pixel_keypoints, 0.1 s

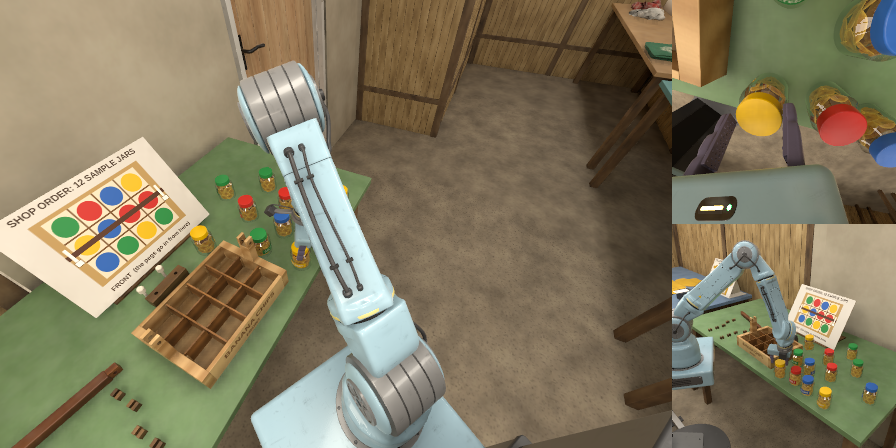R -103 42 857, -21 66 72, -9 -74 66, 58. Base. Camera 752, 0 -67 -75

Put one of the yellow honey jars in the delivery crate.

R469478502 B500500500
